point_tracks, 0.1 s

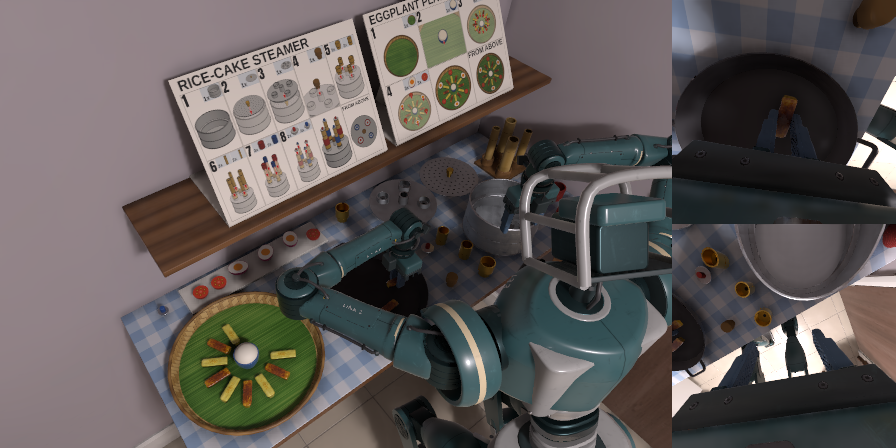R 451 -1 1227, 0 68 74, 95 -24 22, 76. L 158 142 1290, 0 68 74, 50 64 -59, 19. Base. Camera 1090, 0 -67 -74
0: (533.2, 186.8, 1.139)
1: (501.8, 227.2, 1.217)
2: (535.8, 218.0, 1.237)
10: (400.7, 248.3, 1.201)
11: (400.6, 283.3, 1.278)
12: (392.0, 272.8, 1.301)
base: (0.000, 0.000, 0.000)

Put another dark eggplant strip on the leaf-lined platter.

0: (533.1, 186.8, 1.138)
1: (501.7, 227.2, 1.216)
2: (535.7, 218.0, 1.237)
10: (389.2, 250.6, 1.181)
11: (389.6, 285.6, 1.259)
12: (381.4, 275.7, 1.280)
